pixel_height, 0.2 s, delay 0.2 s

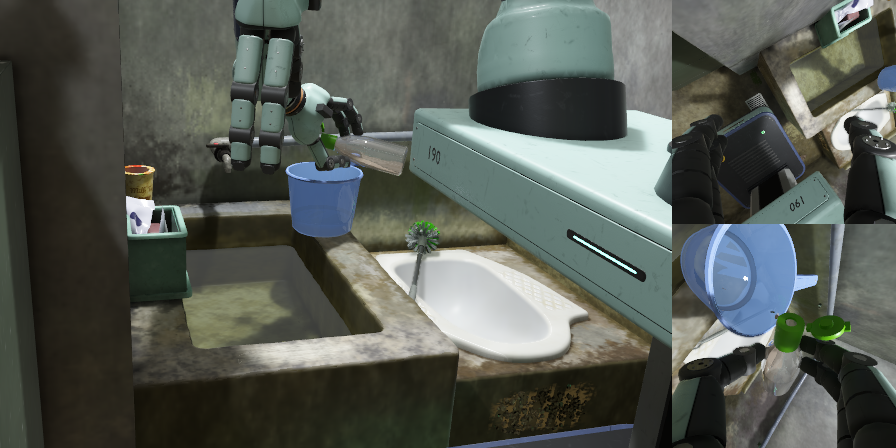R 37 326 1466, 58 55 61, 17 -81 57, 41, tips 0 -34 176, 15 26 178, -15 32 177. L -59 153 822, 0 97 26, 14 -26 96, 152, tips 0 92 177, 15 -91 178, -15 -91 178. Camera 526, 2 32 95, 100 -5 0

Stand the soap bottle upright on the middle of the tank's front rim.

R333147206472465511485t500520494i500483495m500487497 L274113373500500500500t500500500
